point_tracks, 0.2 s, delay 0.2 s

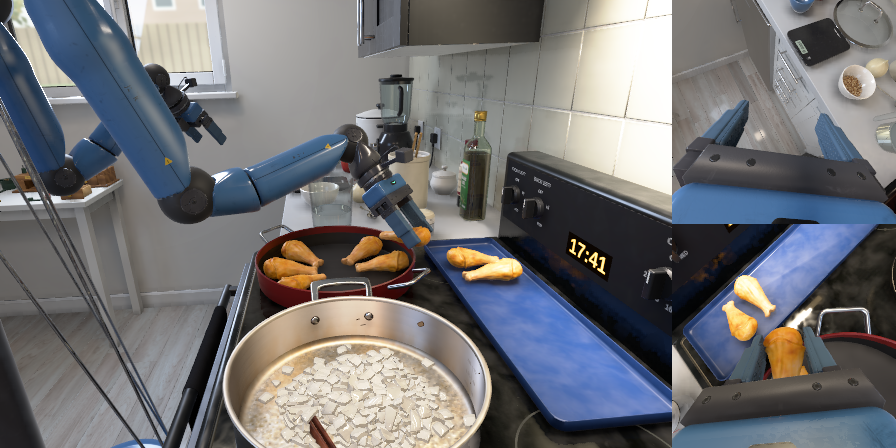R 157 21 798, 59 80 -10, -55 31 -78, 52. L -373 -253 1222, 38 50 78, 84 16 -52, 94. Base. Camera 388, -3 -94 -34
0: (379.7, 184.1, 0.809)
1: (424.3, 227.8, 0.826)
2: (409.4, 240.2, 0.770)
10: (180.6, 107.6, 1.128)
11: (221.6, 138.0, 1.192)
12: (195.0, 135.9, 1.251)
base: (0.000, 0.000, 0.000)

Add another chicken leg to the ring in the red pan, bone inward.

0: (358.6, 189.7, 0.793)
1: (401.6, 239.6, 0.785)
2: (375.7, 250.0, 0.745)
10: (180.5, 107.6, 1.128)
11: (221.5, 138.0, 1.192)
12: (195.0, 135.9, 1.251)
